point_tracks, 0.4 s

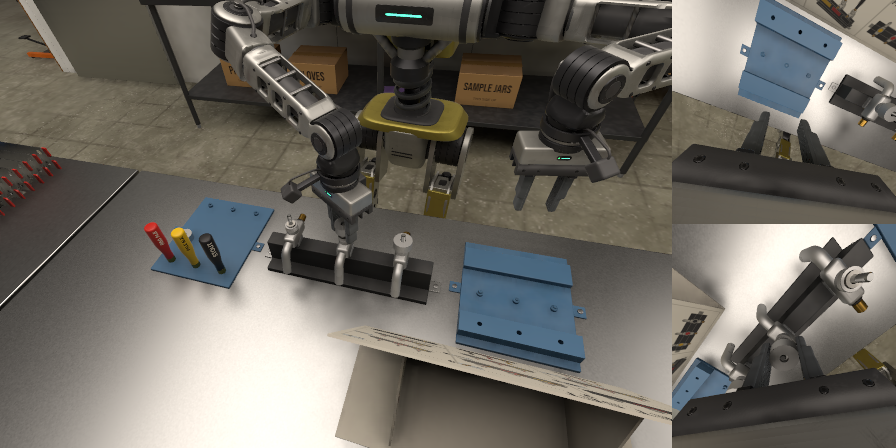R 15 11 693, 7 68 73, -62 -54 57, 33. L 325 -36 603, 8 68 73, -99 -4 14, 40. Base. Camera 1498, -8 -68 -73
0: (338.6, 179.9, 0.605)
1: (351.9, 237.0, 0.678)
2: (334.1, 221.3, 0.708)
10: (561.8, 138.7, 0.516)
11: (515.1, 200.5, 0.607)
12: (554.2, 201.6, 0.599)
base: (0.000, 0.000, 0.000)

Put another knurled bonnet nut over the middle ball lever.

0: (339.3, 183.6, 0.612)
1: (346.9, 235.0, 0.693)
2: (339.8, 228.7, 0.705)
10: (561.9, 138.8, 0.516)
11: (515.1, 200.5, 0.607)
12: (554.2, 201.7, 0.599)
